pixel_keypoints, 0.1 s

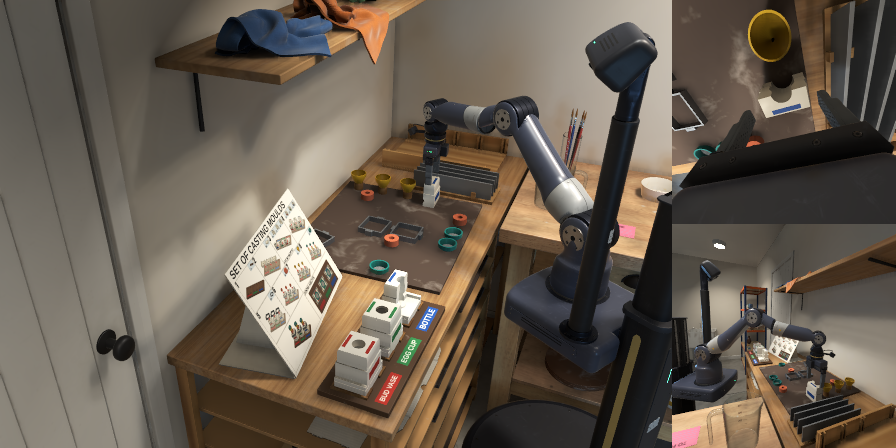R 319 -163 2152, 1 86 50, 36 -47 80, 92. Base. Camera 1050, -1 -87 -50

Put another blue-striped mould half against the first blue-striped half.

R597379502590440502599419502
